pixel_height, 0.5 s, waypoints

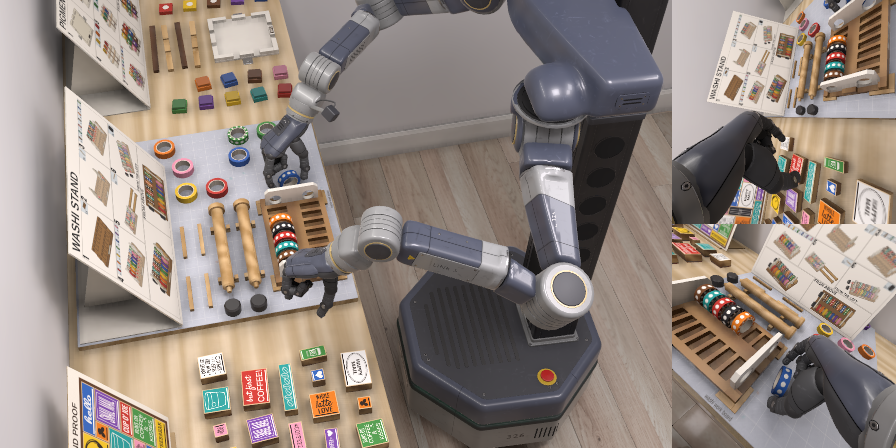R -126 1433 1323, 12 96 -24, -90 0 -44, 37, tips 15 11 125, 15 82 126, 7 44 68, -10 41 59, -22 40 54. L -76 1314 928, -19 94 -29, 83 0 -55, 34, tips 15 -13 124, 15 -80 126, 6 -44 74, -10 -40 66, -21 -39 60. Base. Camera 1476, -1 77 64, 100 2 0

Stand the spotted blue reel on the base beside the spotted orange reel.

R287179045509500505499t500501500i500501500m500499505r500500506l501499505 L304300161500500500501t500500500i500499500m500500499r500500500l500500500 B500501500
